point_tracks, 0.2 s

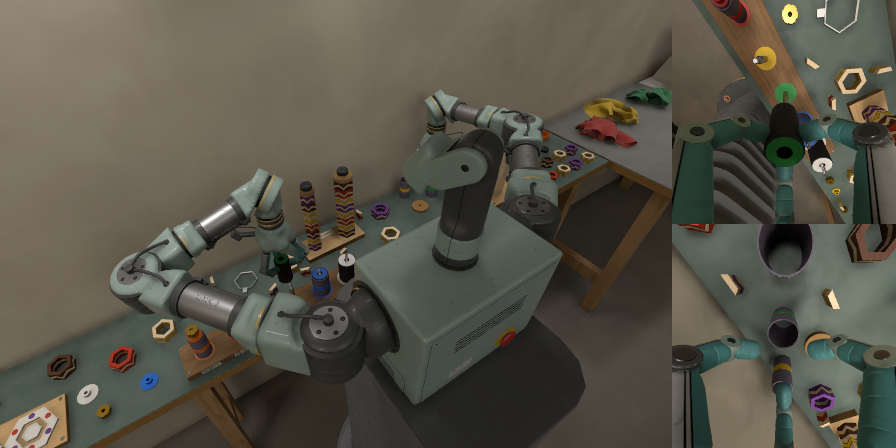R 332 -191 1333, 7 72 69, -48 63 -61, 53, tips 0 -35 136, 30 17 135, -30 17 135. L -133 102 953, 7 72 69, -51 -57 64, 32, tips 0 25 132, 21 -12 132, -21 -11 131. Base. Camera 924, -7 -72 -69
0: (433.7, 138.3, 1.250)
1: (433.4, 162.7, 1.355)
2: (426.5, 174.1, 1.311)
3: (0.000, -0.035, 0.136)
4: (0.030, 0.017, 0.135)
5: (-0.030, 0.017, 0.135)
10: (272.9, 230.0, 0.870)
11: (277.4, 257.3, 0.970)
12: (286.3, 270.6, 0.936)
13: (0.000, 0.025, 0.132)
14: (0.021, -0.012, 0.132)
15: (-0.021, -0.011, 0.131)
base: (0.000, 0.000, 0.000)

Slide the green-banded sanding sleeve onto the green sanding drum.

0: (433.9, 138.4, 1.250)
1: (433.6, 162.7, 1.356)
2: (426.7, 174.1, 1.311)
5: (-0.030, 0.018, 0.135)
10: (273.0, 229.8, 0.870)
11: (278.8, 258.9, 0.965)
12: (285.2, 268.4, 0.941)
13: (0.000, 0.019, 0.129)
14: (0.013, -0.006, 0.127)
15: (-0.014, -0.007, 0.127)
base: (0.000, 0.001, 0.000)
